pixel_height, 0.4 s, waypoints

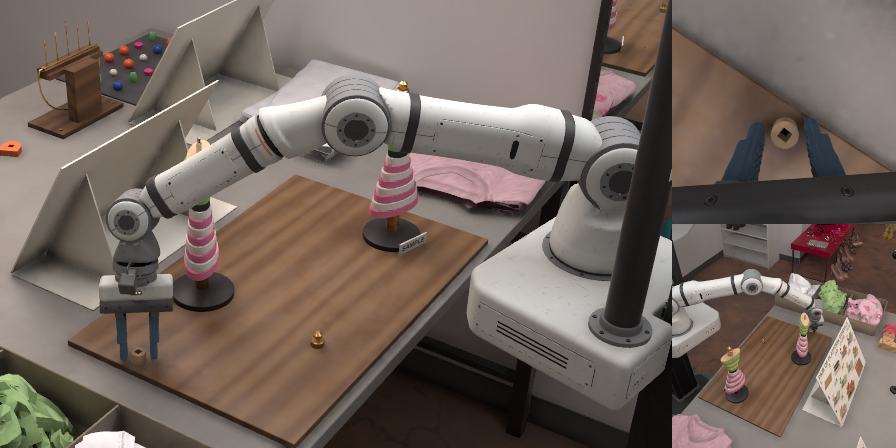R -266 1111 1401, 2 97 -25, -99 -1 -12, 35. Camera 1144, 2 52 85, 100 -4 0

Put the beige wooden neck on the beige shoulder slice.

R138350032500501500465
